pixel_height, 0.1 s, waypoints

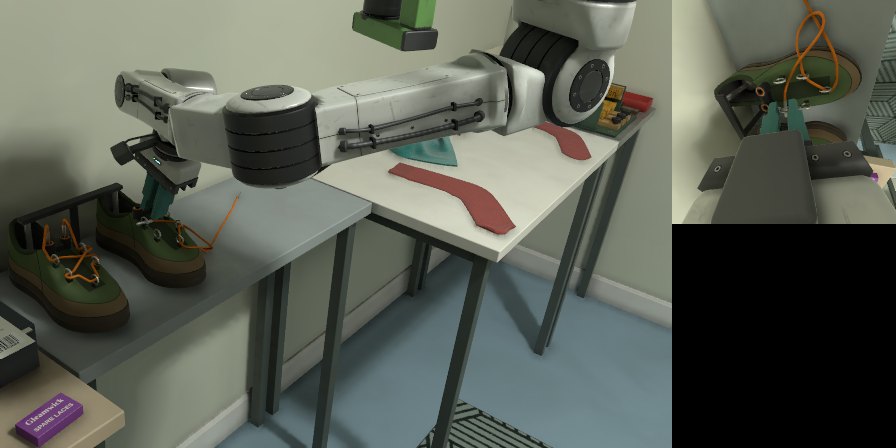R -247 541 1022, -28 94 20, 77 34 -54, 15. Camera 664, 5 47 88, 99 -10 0

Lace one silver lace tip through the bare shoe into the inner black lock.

R148207124500502500500
